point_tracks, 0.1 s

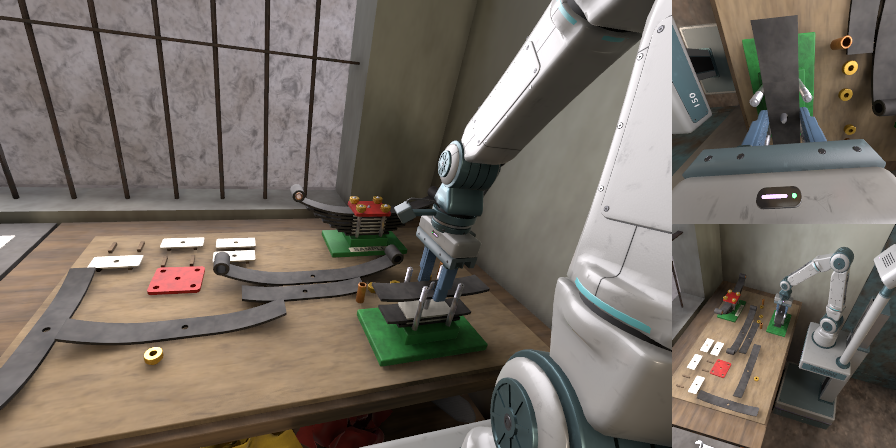R 175 111 584, -11 89 44, -26 -45 85, 45. Base. Camera 462, 11 -89 -44
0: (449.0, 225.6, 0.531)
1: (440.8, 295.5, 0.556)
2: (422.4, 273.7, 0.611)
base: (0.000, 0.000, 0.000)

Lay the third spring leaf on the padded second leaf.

0: (445.9, 238.6, 0.541)
1: (436.3, 304.4, 0.571)
2: (421.7, 286.1, 0.616)
